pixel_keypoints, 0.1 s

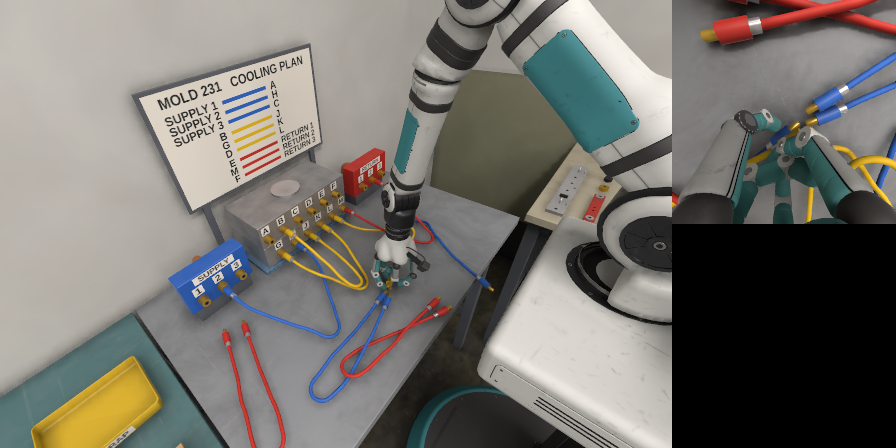R 152 151 835, 2 85 53, -91 -20 36, 34, tips 0 -19 145, -15 4 118, 23 17 150, -17 20 147, 21 7 91. Base. Camera 678, -9 -77 -63

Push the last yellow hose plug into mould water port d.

R559528500564586501548579498t500499499i496504495m492502498r510498499l500499503 B500500500
